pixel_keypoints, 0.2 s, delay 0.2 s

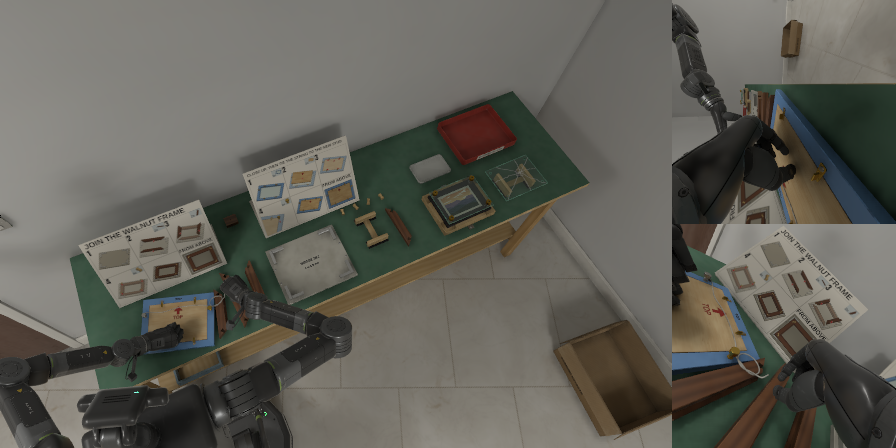R -388 250 1722, -21 22 95, -72 -69 0, 0, tips 15 36 124, 16 58 125, 6 44 74, -10 40 66, -21 39 60. L -579 383 1686, 1 -23 97, -100 -4 0, 7, tips 15 -31 125, 15 -62 126, 6 -44 75, -10 -40 66, -21 -39 59. Base. Camera 1709, 1 -46 -89

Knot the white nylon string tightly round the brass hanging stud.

R382607493393608496386601497t500500500i500500500m500500500r500500500l500500500 L328682504337659504342658504t507495499i501502500m500500500r500500500l500500500 B500500500
